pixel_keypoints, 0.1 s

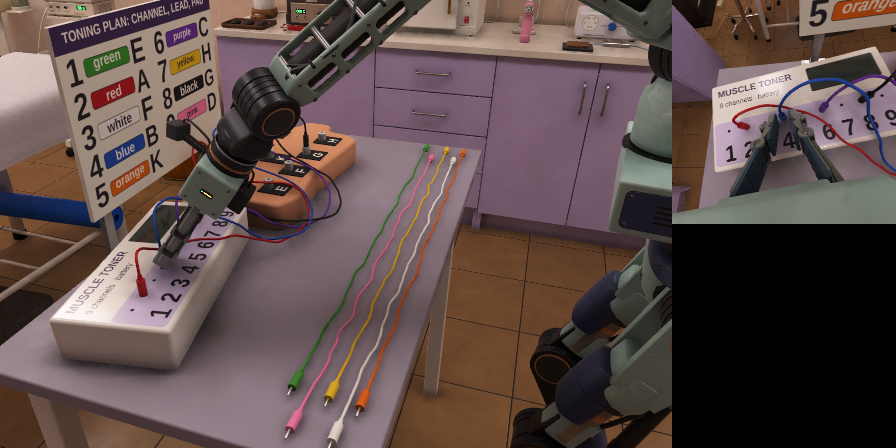R -243 38 847, -56 66 50, 14 -52 84, 20. Base. Camera 549, -1 -87 -49

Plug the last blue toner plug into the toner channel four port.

R372453500329550497341524502 B500500500
